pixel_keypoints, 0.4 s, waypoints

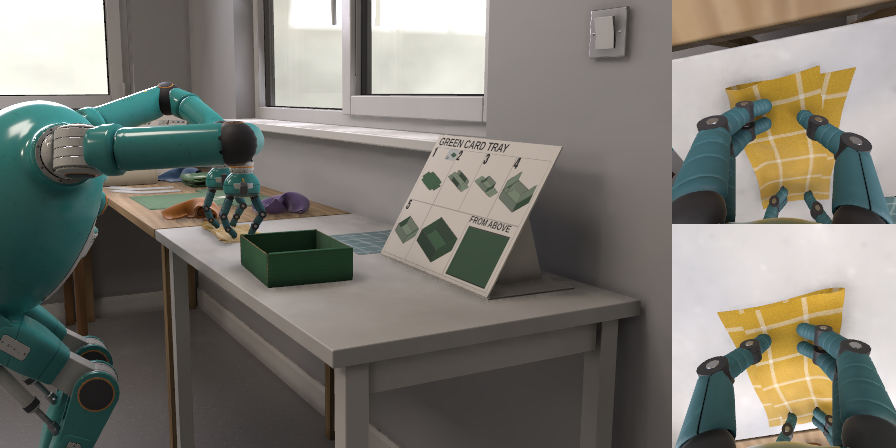R -234 17 1952, -1 99 17, -97 3 -23, 28, tips 0 -23 145, 12 22 147, -12 22 147. L -300 -6 2100, 1 98 17, 97 -5 22, 27, tips 0 23 145, 12 -21 146, -12 -22 146. Base. Camera 365, -1 -99 -17

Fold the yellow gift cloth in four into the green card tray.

R406440500418510500396511500t500500500i500500500m500500500 L387431500399496500379498500t500500500i500500500m500500500 B500500500
